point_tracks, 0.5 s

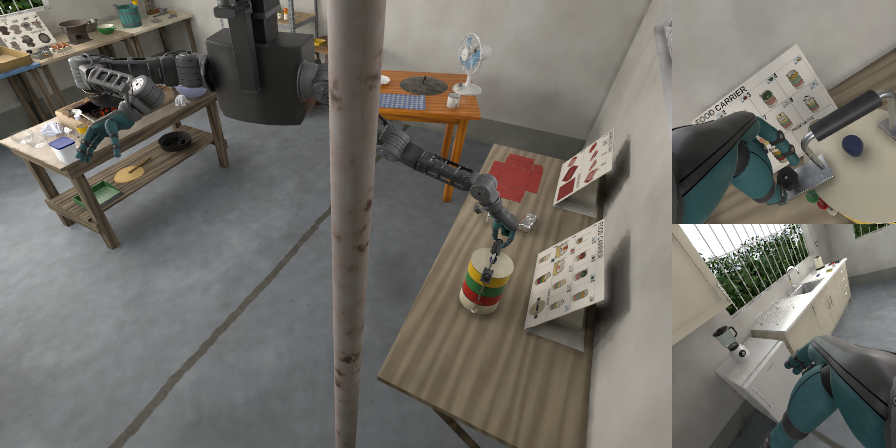R -658 -193 1088, -3 97 -26, -98 1 18, 96, tips 15 -12 123, 21 106 124, 4 106 125, -13 107 122. L 590 61 1408, 1 76 65, -90 -27 33, 8, tips -1 -30 125, 31 -61 126, 7 -45 70, -10 -42 62. Base. Camera 1219, -1 -75 -66
0: (105.7, 114.7, 1.119)
1: (116.2, 152.4, 1.077)
2: (79.7, 154.3, 1.098)
3: (0.015, -0.012, 0.123)
4: (0.021, 0.106, 0.124)
5: (0.004, 0.106, 0.125)
6: (-0.013, 0.107, 0.122)
10: (508.5, 214.1, 1.329)
11: (495.2, 238.8, 1.412)
12: (503.4, 241.1, 1.403)
13: (-0.001, -0.030, 0.125)
14: (0.031, -0.061, 0.126)
15: (0.007, -0.045, 0.070)
16: (-0.010, -0.042, 0.062)
base: (0.000, 0.000, 0.000)

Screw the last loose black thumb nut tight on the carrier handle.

0: (105.7, 114.6, 1.119)
1: (116.2, 152.4, 1.077)
2: (79.7, 154.3, 1.098)
10: (508.5, 214.1, 1.329)
11: (495.3, 238.8, 1.412)
12: (503.3, 241.0, 1.403)
13: (0.015, -0.031, 0.123)
14: (0.016, -0.058, 0.124)
15: (0.007, -0.045, 0.069)
